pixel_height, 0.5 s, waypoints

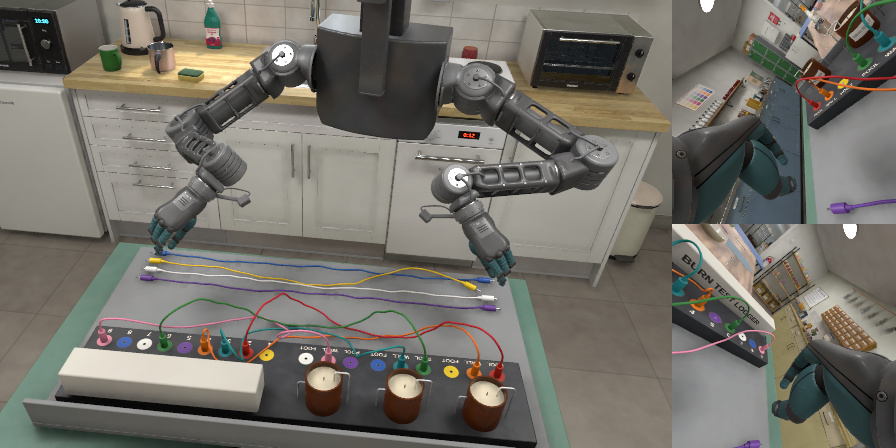R -347 747 926, -44 90 -1, -48 -25 -84, 10, tips 15 29 125, 15 65 125, 6 43 74, -10 40 66. L 369 762 872, 45 89 -7, -26 21 94, 10, tips 15 -29 124, 15 -65 125, 6 -43 74, -10 -41 66. Base. Camera 899, 2 59 81, 100 -3 0

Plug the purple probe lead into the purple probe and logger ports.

R151265062539469545499t500500500i500500500m500500500r500500500 L486294059524527451501t500500500i500500500m500500500r500500500 B500500500
